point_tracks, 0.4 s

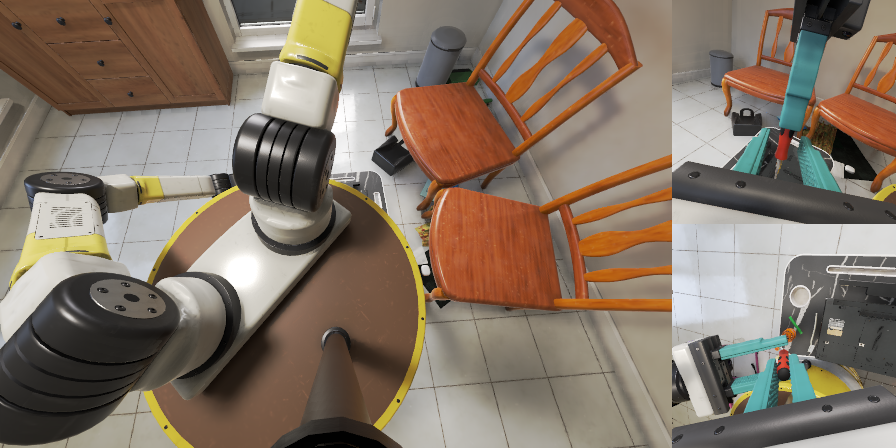R -162 -213 857, -31 48 82, 85 -25 47, 16. L -174 -195 888, 85 -25 47, 43 84 -32, 40. Camera 1375, 0 -36 -93
0: (298.2, 143.3, 0.758)
1: (288.2, 168.0, 0.848)
2: (297.1, 166.8, 0.865)
10: (260.8, 178.6, 0.832)
11: (293.9, 179.6, 0.878)
12: (288.4, 167.9, 0.897)

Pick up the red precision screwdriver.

0: (305.5, 144.8, 0.775)
1: (297.0, 168.5, 0.870)
2: (301.9, 168.0, 0.878)
10: (250.4, 180.3, 0.815)
11: (284.7, 181.3, 0.861)
12: (279.2, 169.3, 0.881)
